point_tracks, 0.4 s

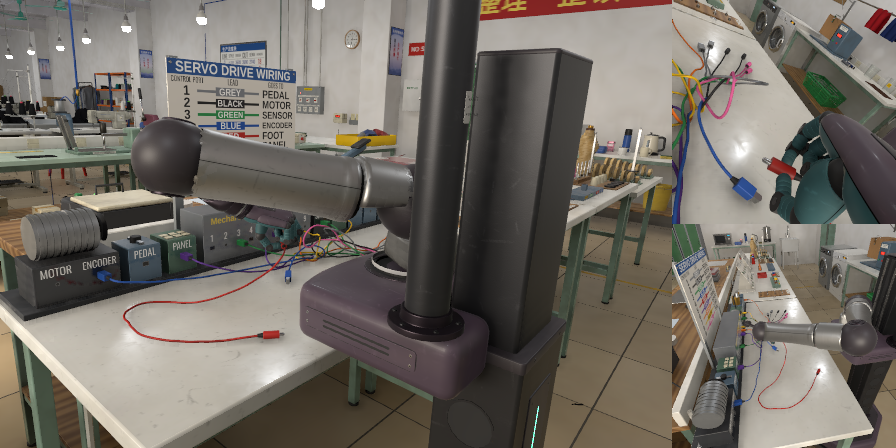R -113 57 1054, 20 87 44, 96 -26 8, 1, tips 16 35 105, 19 57 108, 6 45 63, -10 42 56, -22 41 51. Base. Camera 403, 4 -97 -25
0: (270.9, 200.8, 1.001)
1: (280.0, 249.8, 1.053)
2: (289.2, 247.3, 1.055)
3: (0.016, 0.035, 0.105)
4: (0.019, 0.057, 0.108)
5: (0.006, 0.045, 0.063)
6: (-0.010, 0.042, 0.056)
7: (-0.022, 0.041, 0.051)
base: (0.000, 0.000, 0.000)

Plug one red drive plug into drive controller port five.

0: (279.2, 200.2, 1.089)
1: (287.3, 241.3, 1.158)
2: (293.6, 237.2, 1.166)
3: (0.019, 0.050, 0.097)
4: (0.022, 0.042, 0.098)
5: (0.007, 0.045, 0.063)
6: (-0.011, 0.042, 0.057)
7: (-0.021, 0.041, 0.052)
